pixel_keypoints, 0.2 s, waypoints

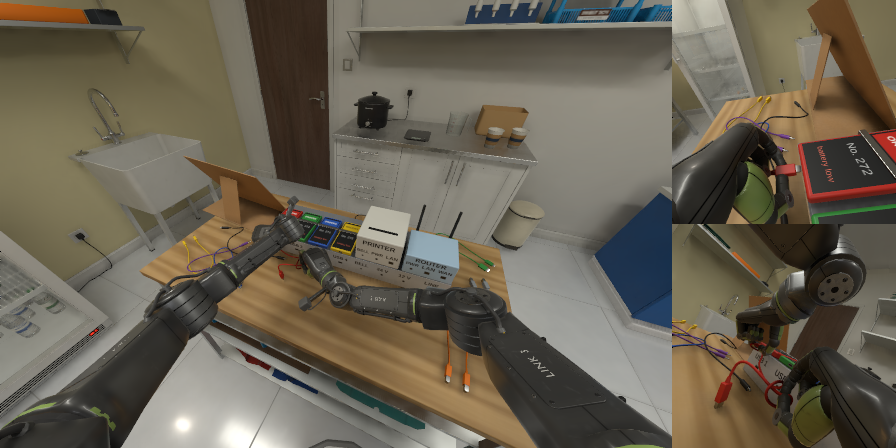R -112 130 748, -48 20 86, -30 -95 5, 0, tips 19 40 105, 20 49 106, 7 45 62, -10 43 56, -22 42 51. L -234 56 807, -3 37 93, 98 17 -4, 0, tips 15 -36 104, 18 -57 109, 6 -45 62, -10 -43 56, -22 -41 51. Base. Head 4 39. Camera 628, 0 -78 -63

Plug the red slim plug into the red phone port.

R480554501467561501465552501t502519487i504482487m500500501r500500500l500500500 L425503503t505481489i505520486m500500501r500500500l501501501 B500500500
